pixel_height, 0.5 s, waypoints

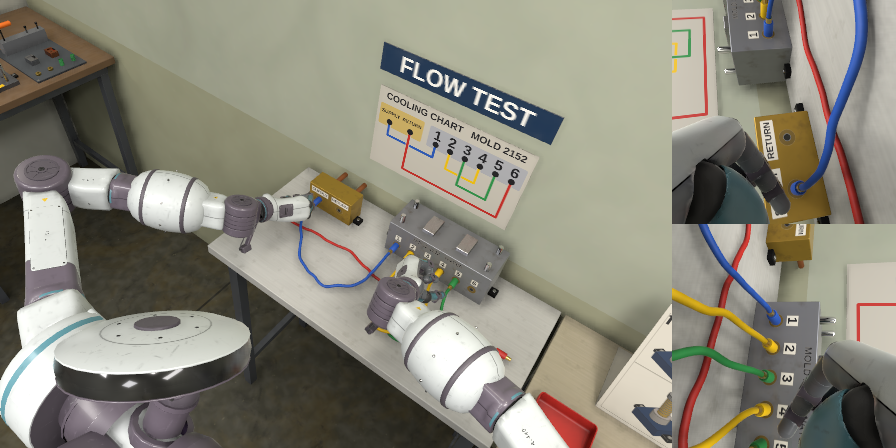R 314 988 711, 79 58 17, -17 -5 98, 12, tips 22 35 153, 23 81 155, 8 54 92. L -43 1008 1005, 5 48 87, -100 7 2, 13, tips 21 -35 153, 23 -81 154, 9 -54 93. Base. Camera 1080, 5 74 67, 100 -7 0

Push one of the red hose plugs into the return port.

R463309085499545499501t500500500i500500500m500500500 L289201064500460501501t500500500i500500500m500500500 B500500500
